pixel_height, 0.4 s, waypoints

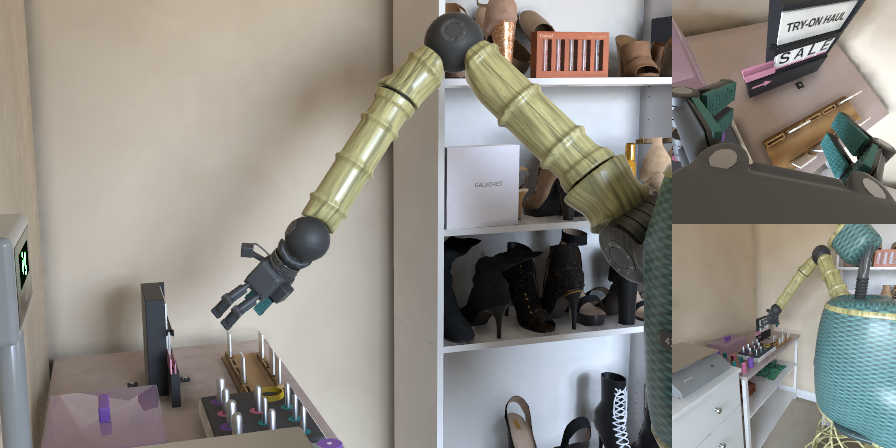R -207 422 1611, -64 70 30, 43 1 90, 112. Base. Camera 605, 0 15 99, 100 1 0

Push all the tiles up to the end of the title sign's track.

R237312183500500500500 B500500499
